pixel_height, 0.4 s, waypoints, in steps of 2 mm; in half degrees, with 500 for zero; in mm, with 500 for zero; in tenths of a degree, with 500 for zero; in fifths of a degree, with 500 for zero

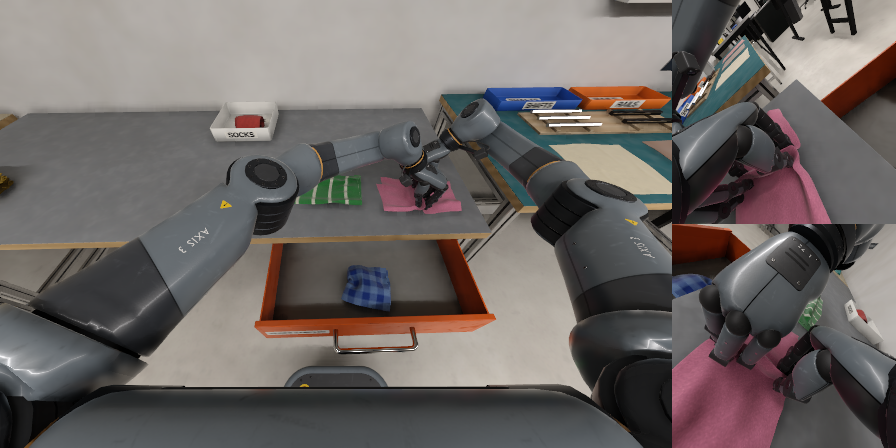R 251 474 537, 1 100 0, -100 1 -1, 1, tips 17 34 124, 24 51 125, 6 52 124, -13 48 121. L 254 473 445, 2 100 1, -100 2 -1, 1, tips 14 -35 125, 24 -53 126, 6 -53 125, -13 -49 122. Base. Head 0 52. Camera 1291, 0 79 62, 100 0 0

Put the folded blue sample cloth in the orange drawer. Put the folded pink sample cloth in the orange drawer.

R415181410500500500499t502517494i499490496m500496498r500500500 L423202410500500500499t505477492i499513495m500505497r500502499 B500500500 E500500
